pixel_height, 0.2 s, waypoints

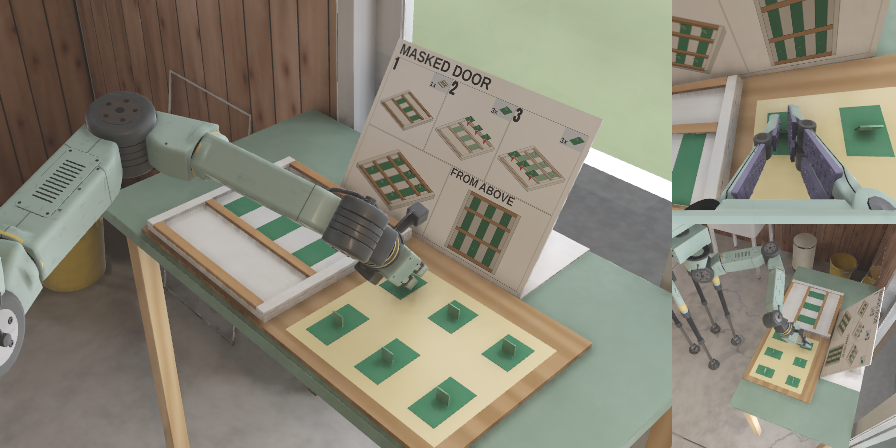R 108 810 1018, 36 74 57, 65 24 -72, 10. Camera 854, 0 58 82, 100 1 0

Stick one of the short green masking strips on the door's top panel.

R408268046502500501490
